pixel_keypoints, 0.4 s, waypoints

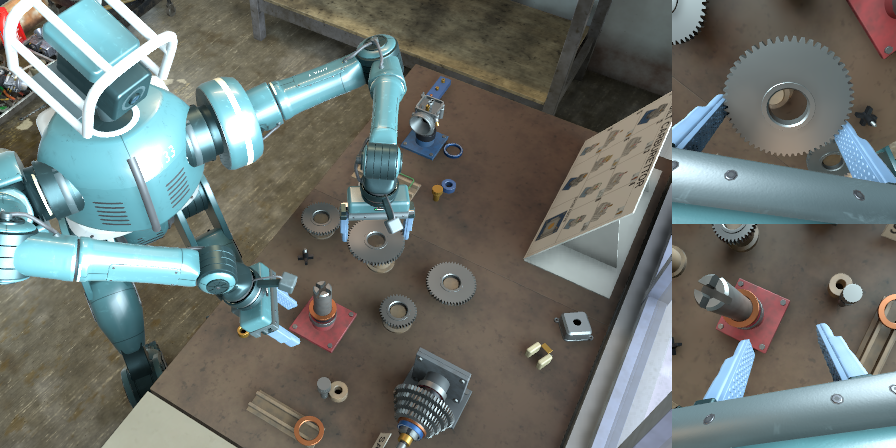R -81 172 1203, 50 49 71, 10 79 -61, 65. L 77 18 1337, 0 60 80, -100 3 -3, 108. Base. Camera 1172, 0 -61 -79

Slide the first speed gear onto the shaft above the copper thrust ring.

R422684446463690449464761447 L517457427485521432548518432 B499500500
